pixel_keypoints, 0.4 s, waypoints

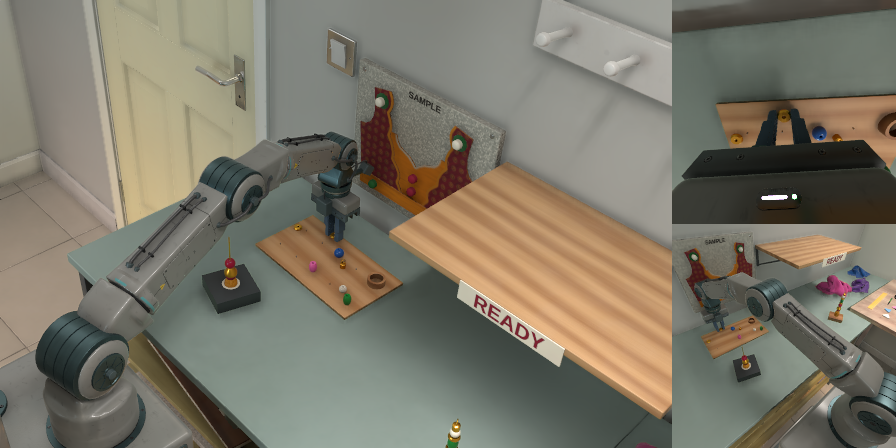R -4 20 1926, -3 78 63, 69 47 -55, 19. Base. Camera 2101, 4 -78 -62

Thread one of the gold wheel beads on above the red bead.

R490425474486487472492494478
